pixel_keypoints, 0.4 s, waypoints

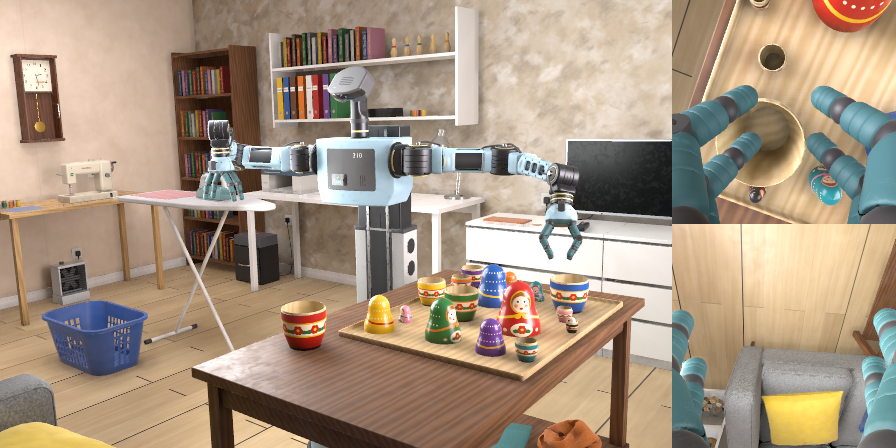R -382 -95 2259, 3 98 17, 82 7 -56, 112, tips 19 -66 131, 19 66 131, -19 66 131, -19 -66 131. L 610 80 1817, -10 97 -22, -94 -3 33, 33, tips 19 25 131, 19 -25 131, -19 -24 131, -19 25 131. Base. Camera 1339, -3 -99 -17

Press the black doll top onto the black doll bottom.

R385404500373456500401458500 L723479500713542499730543500i500500500m500500500r500500500 B488500504
